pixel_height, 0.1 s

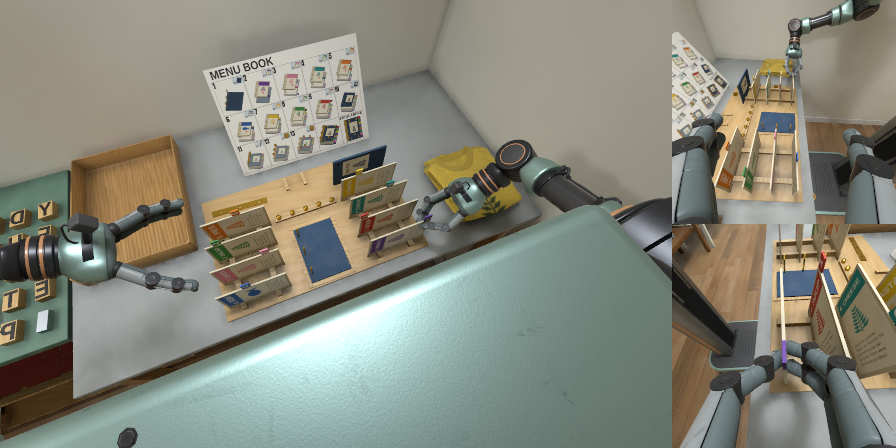R 220 668 333, -68 68 -27, -37 0 93, 0, tips 0 -7 145, 12 8 146, -12 8 146. L -256 460 189, 80 50 32, 37 0 -93, 126, tips 0 75 145, 12 -74 147, -12 -74 147. Base. Camera 777, 0 90 44, 100 0 0

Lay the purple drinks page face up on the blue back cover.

R427218129500500500500t500526484i500479489m500479489 L179243317t500500500 B500500500
